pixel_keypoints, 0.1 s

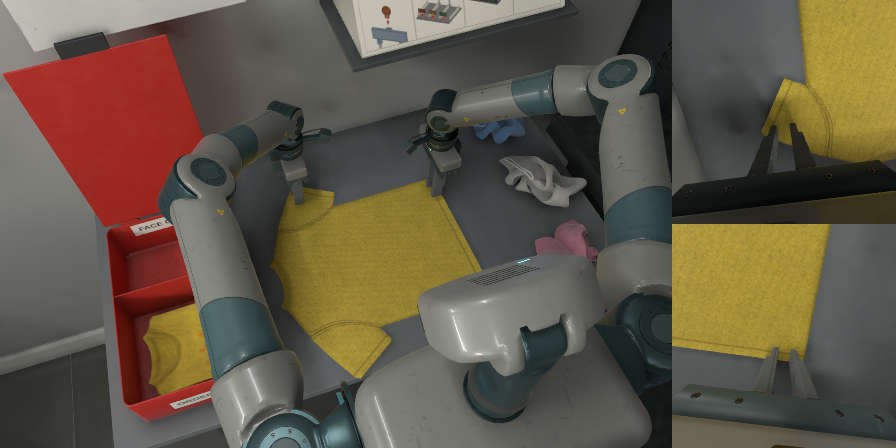R 239 -90 1371, 5 55 83, -30 -79 54, 21. L -95 -72 1376, 6 55 83, 30 79 -54, 22. Base. Camera 1126, -6 -55 -83

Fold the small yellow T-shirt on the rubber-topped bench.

R600393499599452498592429501 L454405500463464498457440501 B500500500
